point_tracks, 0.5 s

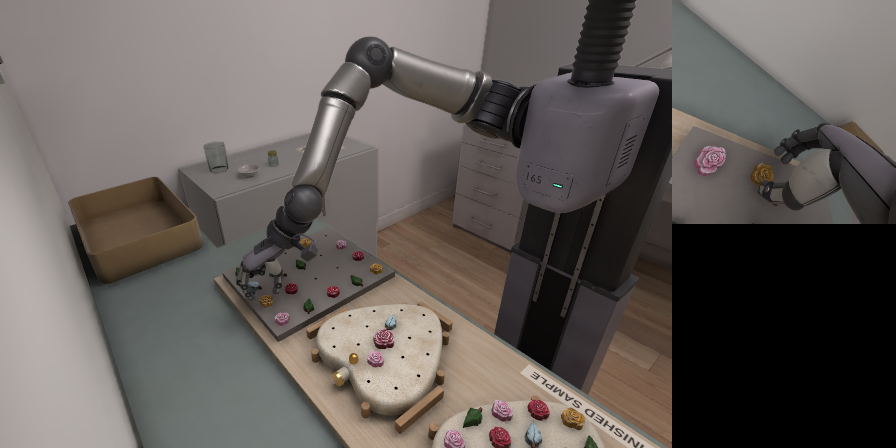R -144 133 782, 5 86 50, -98 12 -12, 33, tips 13 17 104, 20 63 106, 5 62 106, -9 34 55. Base. Camera 569, -5 -86 -51
0: (253.5, 239.0, 0.722)
1: (276.0, 287.8, 0.785)
2: (249.0, 291.6, 0.779)
3: (0.013, 0.017, 0.104)
4: (0.020, 0.063, 0.106)
5: (0.005, 0.062, 0.106)
6: (-0.009, 0.034, 0.055)
base: (0.000, 0.000, 0.000)

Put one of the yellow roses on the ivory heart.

0: (255.5, 247.4, 0.734)
1: (274.7, 295.2, 0.797)
2: (253.7, 298.3, 0.792)
3: (0.013, 0.023, 0.104)
4: (0.020, 0.057, 0.106)
5: (0.005, 0.056, 0.106)
